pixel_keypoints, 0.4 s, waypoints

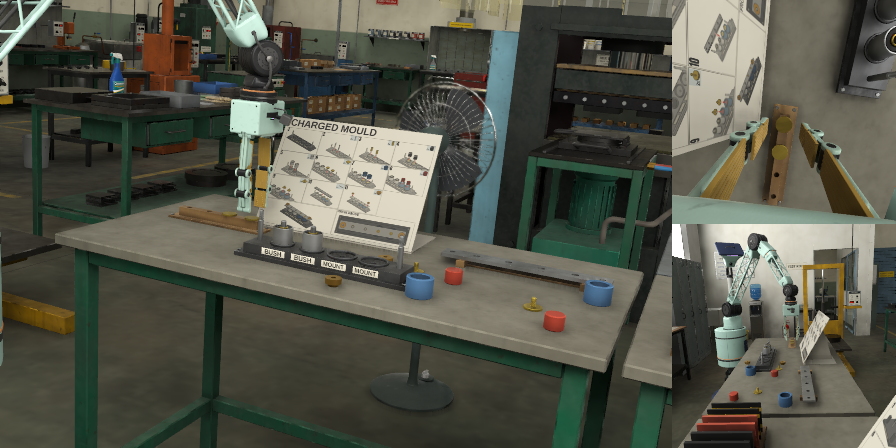R -202 -59 1936, -8 97 22, -43 17 -89, 63. Base. Camera 481, 8 -97 -23

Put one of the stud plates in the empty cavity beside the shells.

R419404502425473503408481503 B500500500
